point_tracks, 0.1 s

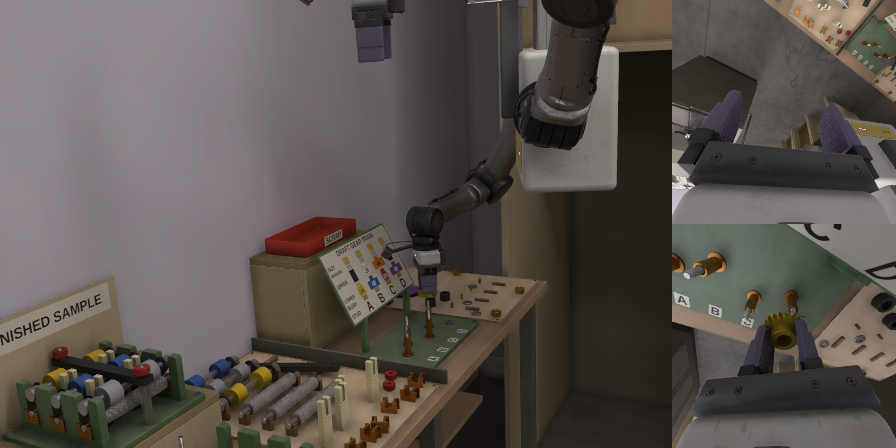R 236 160 1978, 7 97 24, -9 -23 97, 29. L 61 -266 1196, 7 97 23, 17 -24 95, 94. Base. Camera 756, -7 -97 -23
0: (424.7, 240.3, 1.950)
1: (428.7, 288.3, 1.954)
2: (424.8, 282.4, 2.002)
10: (369.8, -29.1, 1.168)
11: (378.7, 50.7, 1.250)
12: (369.5, 52.9, 1.141)
base: (0.000, 0.000, 0.000)

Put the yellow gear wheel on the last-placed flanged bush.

0: (418.1, 245.6, 1.898)
1: (420.9, 293.0, 1.917)
2: (419.3, 290.5, 1.936)
10: (369.8, -29.1, 1.167)
11: (378.6, 50.6, 1.250)
12: (369.5, 52.9, 1.141)
